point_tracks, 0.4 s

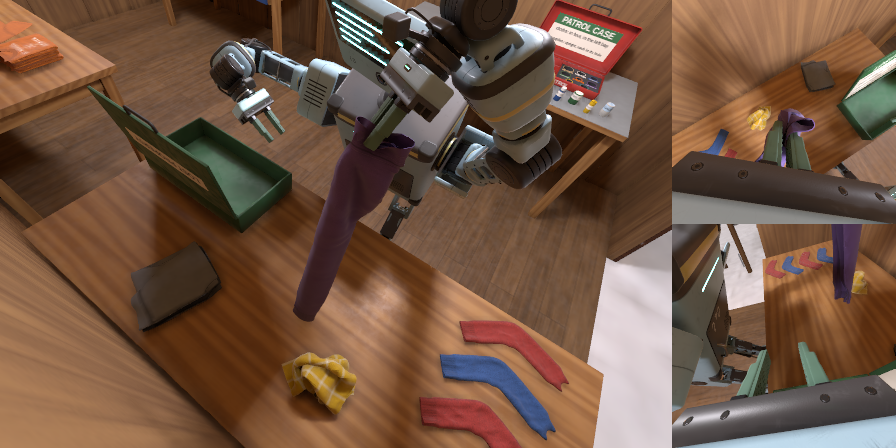R -182 -268 947, 60 76 25, -57 63 -53, 40. L 55 -132 492, -57 67 48, -23 -69 69, 7. Base. Camera 941, 11 -58 -81
0: (247.0, 98.5, 0.918)
1: (280.7, 128.2, 0.963)
2: (267.1, 137.9, 0.932)
10: (425.2, 67.5, 0.434)
11: (368.0, 133.2, 0.501)
12: (373.3, 142.0, 0.483)
base: (0.000, 0.000, 0.000)

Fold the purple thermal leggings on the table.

0: (247.0, 98.5, 0.918)
1: (280.6, 128.2, 0.963)
2: (267.1, 137.8, 0.932)
10: (394.0, 58.9, 0.442)
11: (337.3, 117.1, 0.514)
12: (342.9, 128.1, 0.502)
